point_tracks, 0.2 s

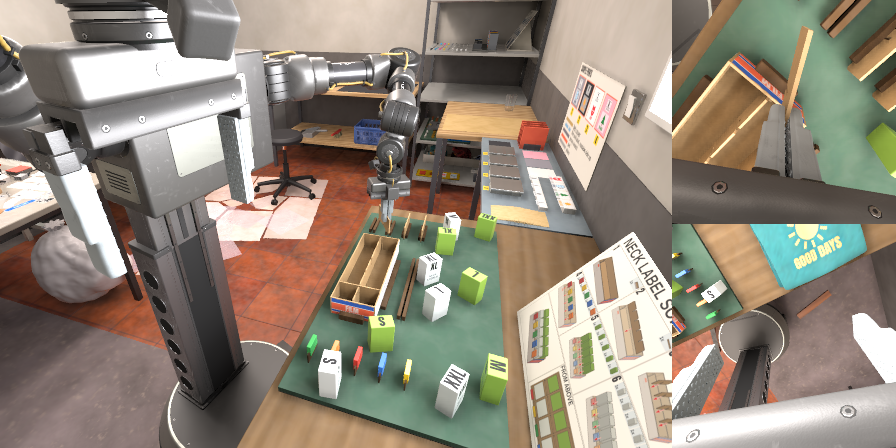R -116 -6 277, 1 86 51, -53 44 -73, 110. L 146 -21 1055, 1 86 52, 98 -11 15, 2. Base. Camera 648, -1 -86 -51
0: (138.2, 39.9, 0.215)
1: (243.8, 184.8, 0.324)
2: (98.0, 259.5, 0.229)
10: (387.9, 177.9, 0.994)
11: (388.9, 215.5, 1.057)
12: (381.6, 216.3, 1.054)
base: (0.000, 0.000, 0.000)

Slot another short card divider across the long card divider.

0: (137.1, 39.2, 0.215)
1: (243.1, 184.2, 0.324)
2: (97.3, 258.8, 0.229)
10: (383.6, 188.3, 0.937)
11: (383.8, 226.7, 1.004)
12: (378.1, 228.8, 0.995)
